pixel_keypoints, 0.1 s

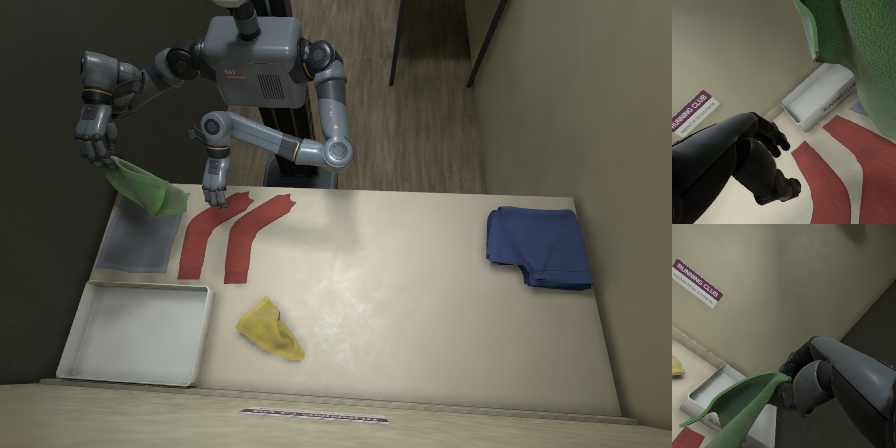R -573 -162 900, 0 79 62, -8 61 -79, 0, tips 17 47 119, 25 59 125, 6 58 124, -13 53 121. L -361 -90 1097, 2 51 86, 16 -85 50, 43, tips 17 -17 124, 26 -76 125, 6 -77 124, -15 -77 121. Base. Camera 1196, -4 -39 -92

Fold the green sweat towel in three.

R258337500279403500275408500t504522488i498480491m500491496r500500500 L372419500387446498382466502t500500500i500500500m500500500r500500500 B500500496
